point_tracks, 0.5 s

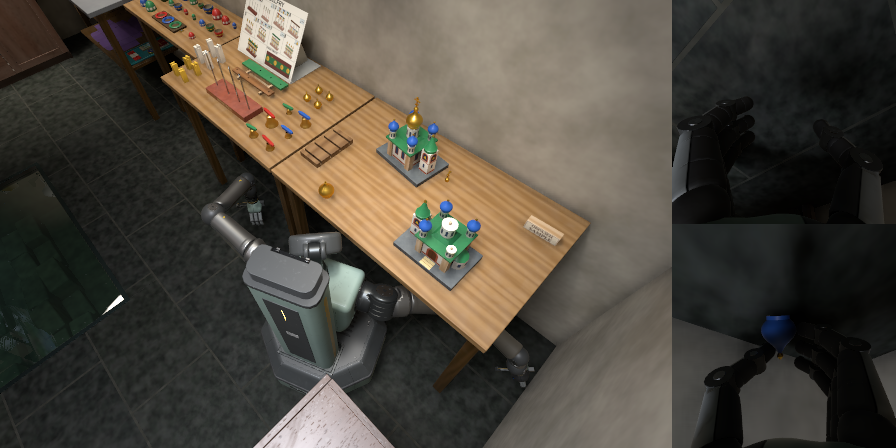R 837 678 1702, 46 46 76, 4 -87 50, 22, tips 0 -19 143, 23 23 146, 0 21 146, -23 19 146. L -427 -42 2095, 5 56 83, -5 -82 56, 69, tips 0 44 145, 23 -43 146, 0 -42 147, -23 -43 147. Base. Camera 1865, -5 -56 -82
0: (518.3, 368.9, 1.611)
1: (521.7, 378.4, 1.692)
2: (519.8, 368.4, 1.713)
3: (0.000, -0.019, 0.143)
4: (0.023, 0.023, 0.146)
5: (0.000, 0.021, 0.146)
6: (-0.023, 0.019, 0.146)
10: (253.1, 202.4, 1.995)
11: (258.6, 209.1, 2.120)
12: (257.5, 222.1, 2.070)
13: (0.000, 0.044, 0.145)
14: (0.023, -0.043, 0.146)
15: (0.000, -0.042, 0.147)
16: (-0.023, -0.043, 0.147)
base: (0.000, 0.000, 0.000)

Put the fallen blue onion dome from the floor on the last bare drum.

0: (518.5, 368.4, 1.610)
1: (522.0, 378.6, 1.689)
2: (519.8, 367.2, 1.713)
3: (0.000, -0.024, 0.145)
4: (0.023, 0.022, 0.147)
5: (0.000, 0.022, 0.147)
6: (-0.023, 0.022, 0.147)
10: (253.1, 202.4, 1.996)
11: (258.6, 209.0, 2.120)
12: (257.5, 222.2, 2.070)
14: (0.023, -0.042, 0.146)
15: (0.000, -0.043, 0.147)
